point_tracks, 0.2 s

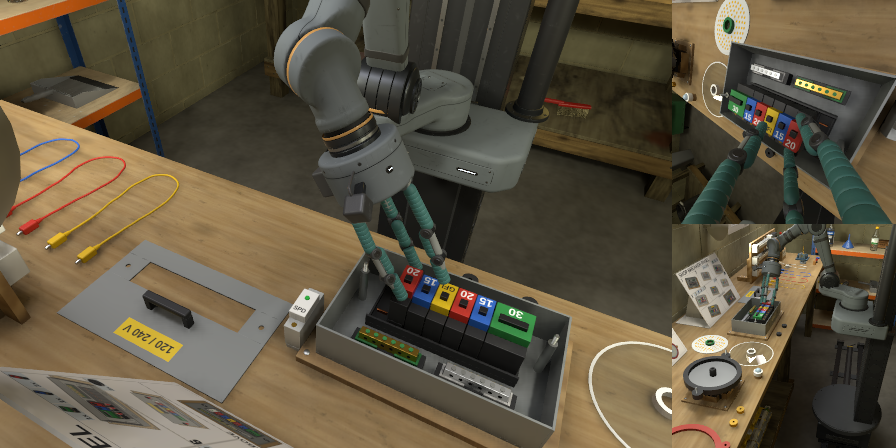R 109 67 616, 43 81 40, -78 56 -28, 51. Camera 1401, 3 -75 -66
0: (381.3, 198.5, 0.568)
1: (436.4, 258.1, 0.626)
2: (397.0, 289.8, 0.606)

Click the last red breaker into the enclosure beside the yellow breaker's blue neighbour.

0: (381.0, 201.6, 0.572)
1: (433.1, 262.9, 0.628)
2: (399.3, 290.0, 0.611)
